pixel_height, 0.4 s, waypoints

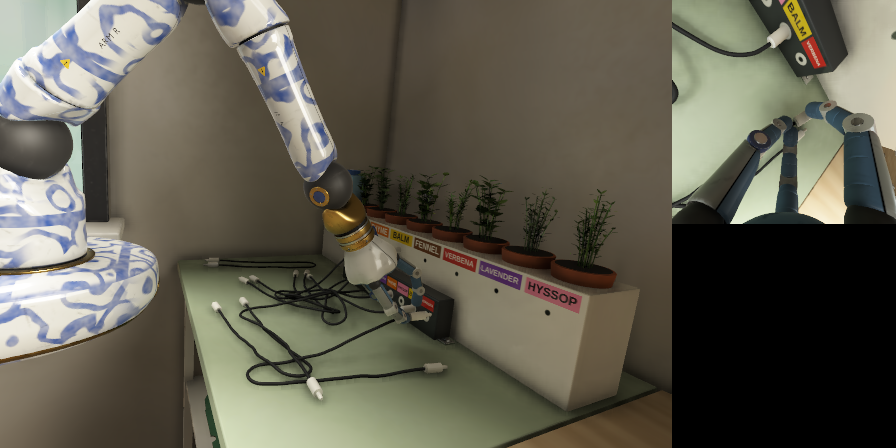R 126 251 624, 53 82 18, 68 -29 -68, 21, tips 0 3 149, 31 18 147, -7 14 148. Base. Camera 321, 1 17 99, 100 -8 0

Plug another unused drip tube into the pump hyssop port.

R371293065502483495499t500514492i500500500m506486495 B500499500
